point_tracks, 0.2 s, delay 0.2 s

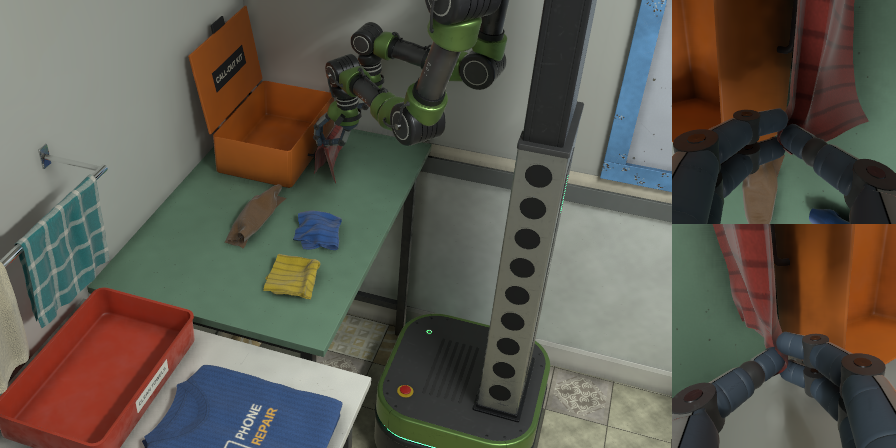R 37 -352 2564, -48 55 68, -80 -59 -9, 0, tips 0 -8 144, 12 4 146, -12 3 146. L -35 -232 2405, -49 57 66, 80 60 8, 0, tips 0 6 142, 12 -6 144, -12 -5 144. Base. Camera 1401, 1 -80 -60
0: (367.8, 77.8, 2.483)
1: (350.0, 106.8, 2.565)
2: (344.6, 102.8, 2.563)
3: (0.000, -0.008, 0.144)
4: (0.012, 0.004, 0.146)
5: (-0.012, 0.003, 0.146)
10: (344.1, 112.0, 2.327)
11: (325.4, 142.3, 2.406)
12: (319.7, 137.9, 2.405)
13: (0.000, 0.006, 0.142)
14: (0.012, -0.006, 0.144)
15: (-0.012, -0.005, 0.144)
base: (0.000, 0.000, 0.000)

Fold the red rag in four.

0: (378.3, 84.3, 2.483)
1: (360.2, 113.1, 2.565)
2: (354.8, 109.1, 2.564)
3: (0.000, 0.010, 0.135)
4: (0.012, -0.011, 0.139)
5: (-0.012, -0.011, 0.138)
10: (355.4, 118.6, 2.327)
11: (336.3, 148.7, 2.406)
12: (330.6, 144.3, 2.405)
13: (0.000, -0.007, 0.136)
14: (0.012, 0.005, 0.140)
15: (-0.012, 0.006, 0.139)
